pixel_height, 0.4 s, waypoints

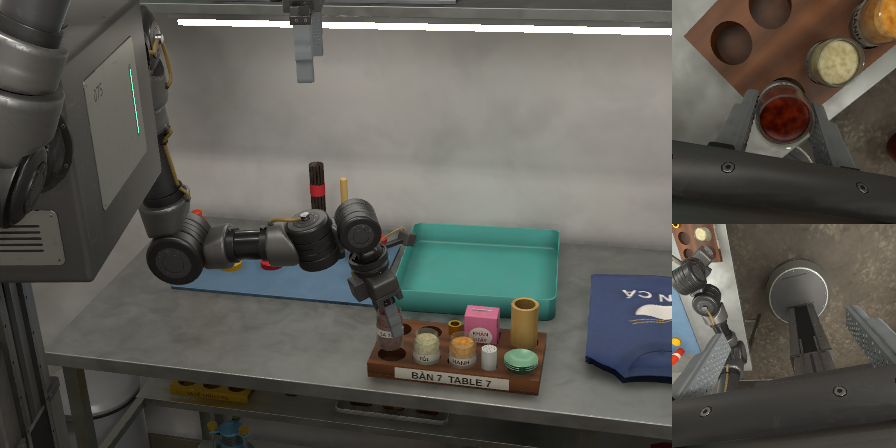R -49 347 1243, 0 100 0, -8 0 -100, 110. L 52 911 1530, 24 97 9, 36 0 -93, 47. Base. Camera 1004, -2 42 91, 100 5 0

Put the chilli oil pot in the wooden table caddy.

R309058657 L390324090500501499497 B500500500
